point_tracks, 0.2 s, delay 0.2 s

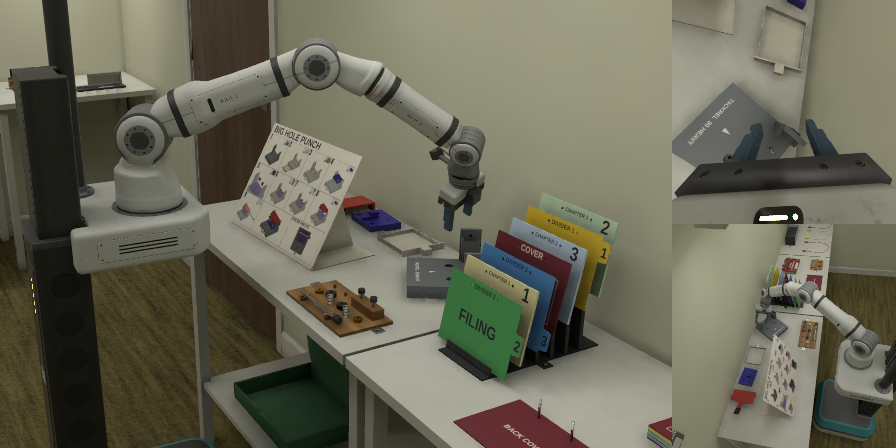R 288 -15 2116, 1 69 72, 70 -52 49, 61. Base. Camera 850, 0 -94 -34
0: (461.8, 179.7, 2.029)
1: (446.1, 225.7, 2.096)
2: (468.0, 208.0, 2.136)
base: (0.000, 0.000, 0.000)

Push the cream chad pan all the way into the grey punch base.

0: (455.7, 177.9, 2.041)
1: (443.9, 227.4, 2.095)
2: (456.3, 207.1, 2.149)
